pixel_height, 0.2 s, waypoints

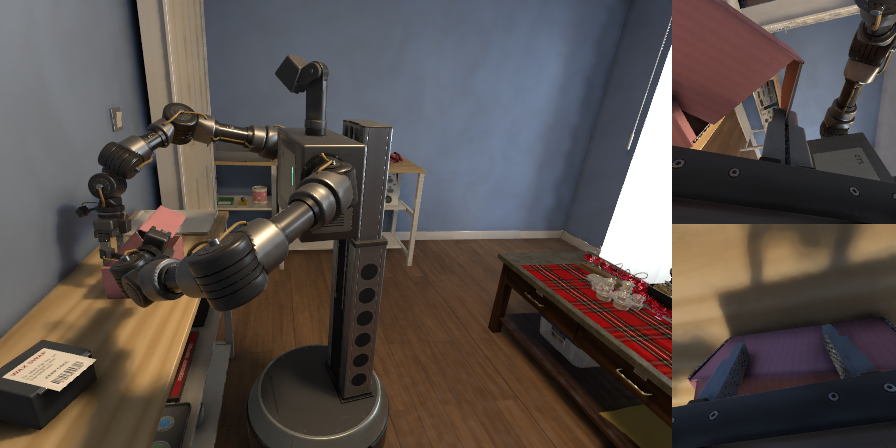R -605 500 943, 2 99 -17, -14 17 98, 80. L -430 399 886, -14 0 99, 40 -91 6, 2. Base. Camera 569, 2 36 93, 100 -5 0

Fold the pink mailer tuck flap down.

R114257069 L161240159497500525498 B500500500
